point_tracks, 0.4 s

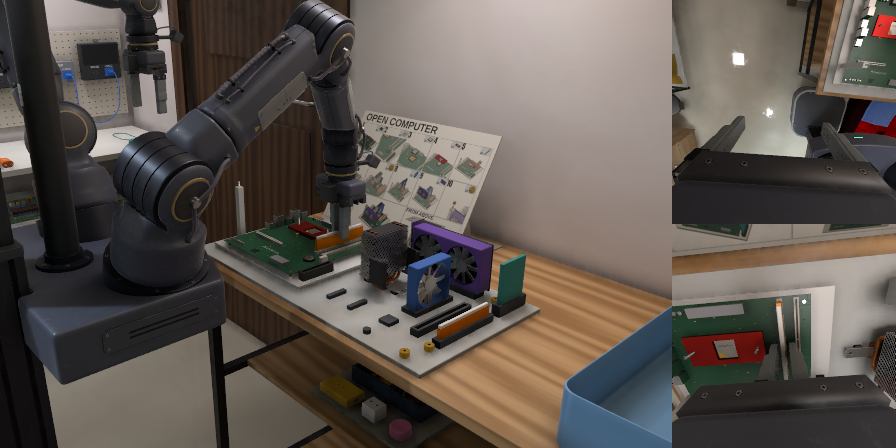R 9 16 1383, -1 94 34, 66 26 -71, 15. L -424 -271 1447, 0 94 34, 67 25 -70, 110. Base. Camera 1315, 0 -94 -34
0: (339.7, 176.9, 1.343)
1: (334.0, 228.3, 1.395)
2: (344.6, 232.5, 1.371)
10: (142.7, 49.0, 1.406)
11: (161.8, 107.3, 1.402)
12: (135.1, 100.2, 1.493)
base: (0.000, 0.000, 0.000)

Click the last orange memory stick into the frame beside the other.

0: (346.0, 144.0, 1.298)
1: (339.9, 198.3, 1.351)
2: (351.0, 202.1, 1.327)
10: (142.5, 49.0, 1.406)
11: (161.7, 107.3, 1.402)
12: (135.0, 100.1, 1.492)
